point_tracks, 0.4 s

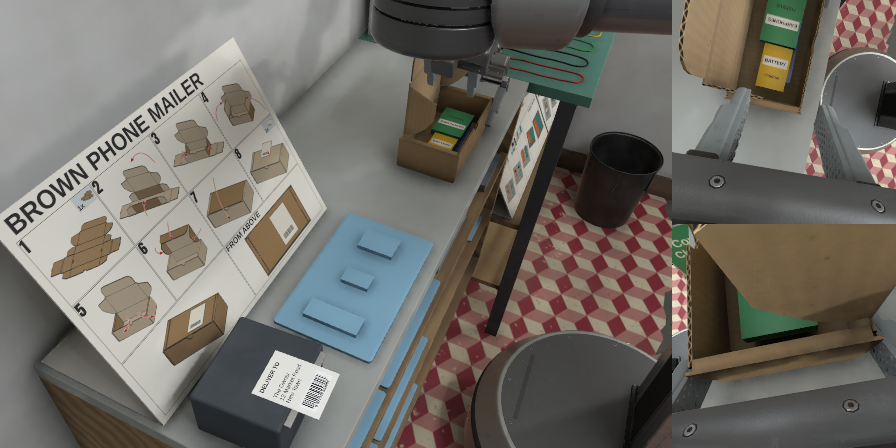R 235 -214 1156, -35 94 1, -89 -33 31, 105. L 176 -215 922, 16 35 92, 89 35 -28, 52. Base. Camera 1524, 2 -72 -70
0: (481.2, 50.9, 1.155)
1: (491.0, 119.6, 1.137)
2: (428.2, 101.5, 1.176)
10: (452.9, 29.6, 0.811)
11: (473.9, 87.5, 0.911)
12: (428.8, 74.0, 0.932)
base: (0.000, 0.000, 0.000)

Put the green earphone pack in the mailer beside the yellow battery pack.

0: (481.2, 50.8, 1.155)
1: (489.0, 118.9, 1.138)
2: (430.2, 102.0, 1.174)
10: (417.3, 29.3, 0.784)
11: (453.5, 67.6, 0.888)
12: (407.5, 55.2, 0.909)
